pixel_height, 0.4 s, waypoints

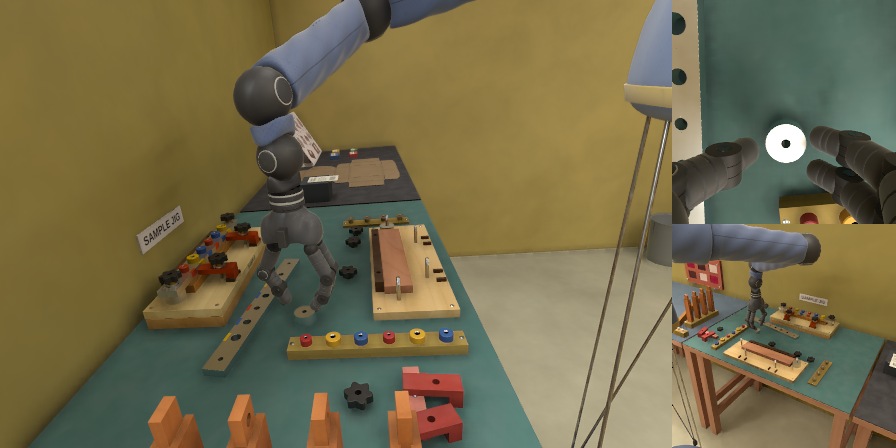R -101 372 609, 0 100 1, 98 0 -22, 41, tips 0 -33 177, 15 31 178, -15 31 178. Camera 426, -3 36 93, 100 9 0

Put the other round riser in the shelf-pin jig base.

R302307028500500501499t500500500i500500500m500500500
